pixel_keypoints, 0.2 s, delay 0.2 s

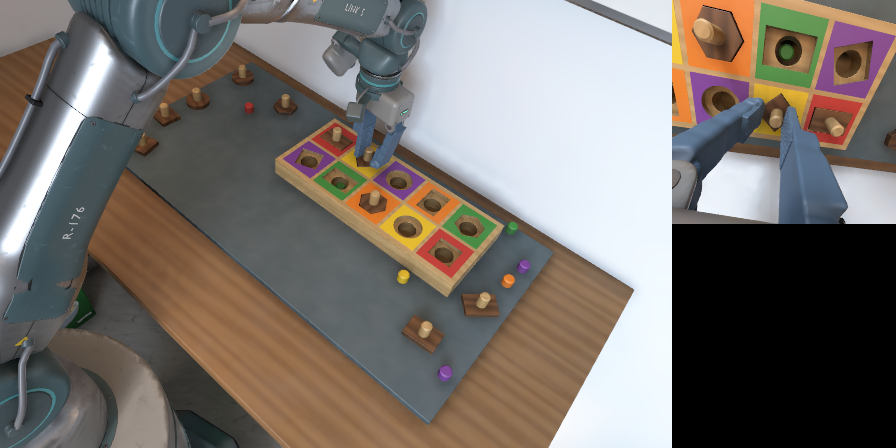R 51 -131 877, -10 61 78, -68 -62 40, 26. Base. Camera 659, 9 -62 -78

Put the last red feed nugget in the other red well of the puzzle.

R517258482 B500500500
